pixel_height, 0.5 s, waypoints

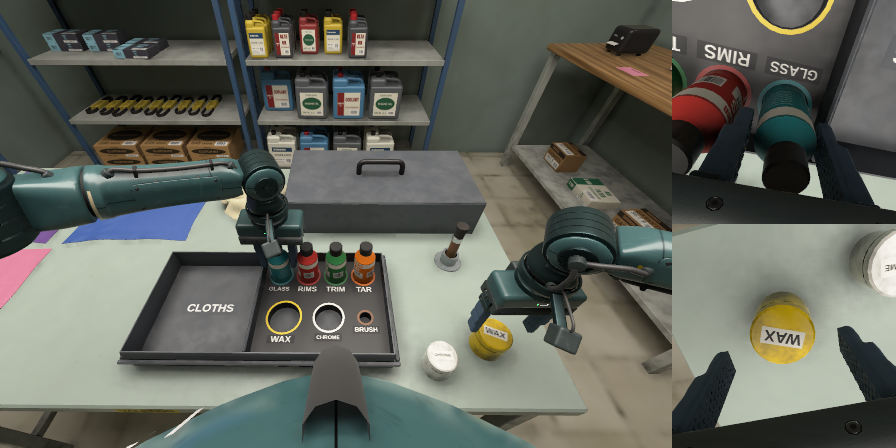R 276 453 220, 0 100 1, -100 0 1, 83. L -115 463 359, -1 100 0, -100 -1 1, 48. Base. Head 0 45. Camera 539, 0 71 71, 100 0 0

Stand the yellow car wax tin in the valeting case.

R493333049499499500492 L270235149499501500500 B500500500 E500499
